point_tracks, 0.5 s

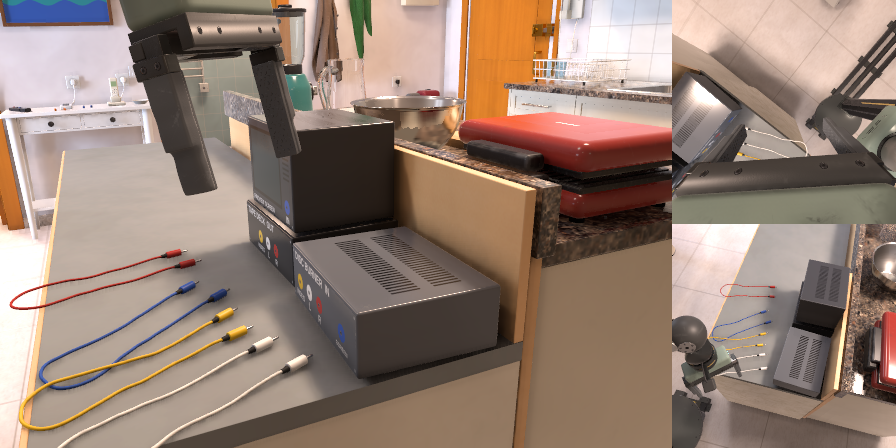R -65 -49 403, 24 94 22, -39 30 -87, 110. Base. Camera 370, -2 -95 -31
0: (196.3, -18.1, 0.376)
1: (287.1, 139.1, 0.460)
2: (190.6, 175.5, 0.347)
base: (0.000, 0.000, 0.000)

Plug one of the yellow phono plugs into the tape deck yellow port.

0: (196.6, -18.3, 0.376)
1: (287.5, 139.1, 0.459)
2: (190.9, 175.6, 0.346)
base: (0.052, 0.000, 0.000)
